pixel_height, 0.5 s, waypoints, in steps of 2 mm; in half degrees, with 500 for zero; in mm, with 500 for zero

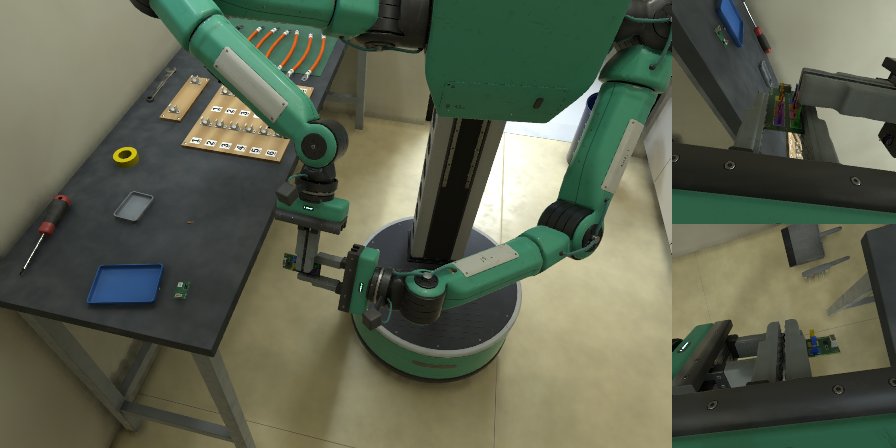R -51 686 503, -15 86 -48, -95 1 31, 4. L -50 717 519, -95 1 31, 15 -87 47, 29. Camera 1679, 0 76 65, 100 0 0

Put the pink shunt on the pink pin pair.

R304262496500500500502 L306265481499500500471
